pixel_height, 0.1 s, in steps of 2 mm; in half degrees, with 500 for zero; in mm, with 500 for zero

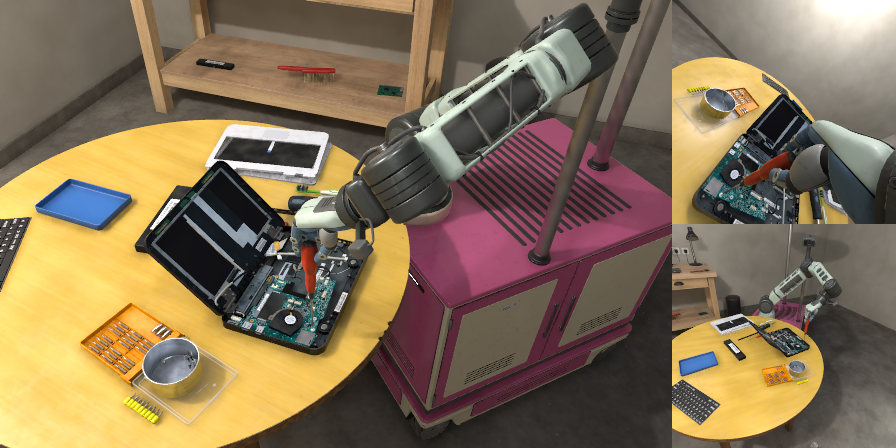R -29 571 588, -6 99 11, -90 -10 43, 3, tips 14 33 104, 16 62 108, 4 35 55, -8 32 49, -18 32 45. Camera 1523, 0 66 75, 100 0 0

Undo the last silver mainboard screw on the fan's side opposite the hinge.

R314253475500500500497t501512496i500487498m500500500r500500500l500500500
